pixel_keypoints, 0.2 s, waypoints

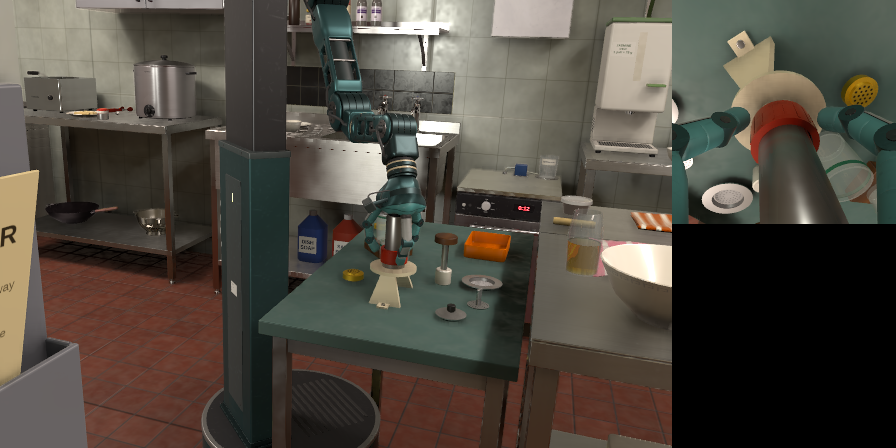R 121 51 1252, -7 90 42, -20 -43 88, 63, tips 0 -40 152, 34 20 152, -35 20 153. Base. Camera 1278, 3 -96 -26

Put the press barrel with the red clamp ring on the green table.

R562441502563537493554512500t500499500i501500500m499501500 B500500500
